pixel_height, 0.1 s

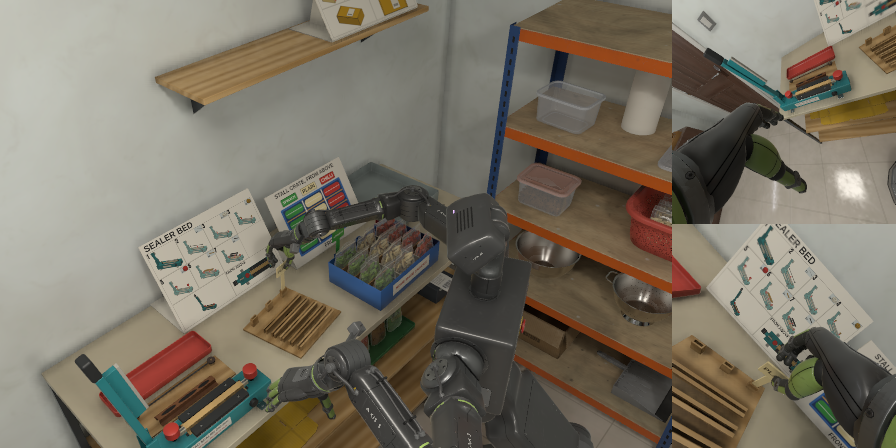R -217 1212 1423, -14 99 5, -90 -14 42, 25, tips 15 27 124, 24 67 125, 6 67 125, -10 40 65, -21 39 59. L -101 1017 748, 0 100 0, 93 0 -37, 96, tips 15 12 123, 21 -106 124, 4 -106 125, -13 -107 122, -28 -104 102. Base. Camera 1361, -2 60 80, 100 4 0

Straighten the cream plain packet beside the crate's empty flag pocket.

R282254178500500499501t500500500i500500500m500500500r500500500l501500500 L303405344500500500500 B500500500
